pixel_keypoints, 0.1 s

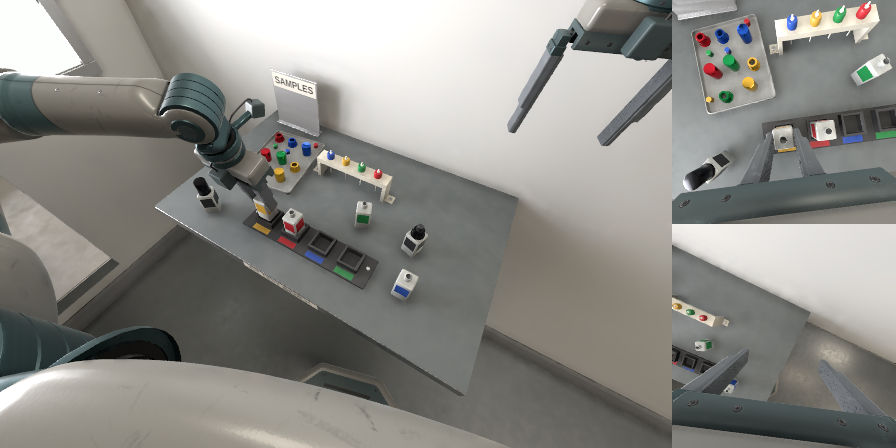R 364 -154 437, 0 58 81, 97 20 -14, 128. L -161 -52 602, 12 40 91, 86 41 -30, 34. Base. Camera 535, 0 -58 -81

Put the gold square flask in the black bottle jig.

R785234500 L406423517432471522425466506 B500500500
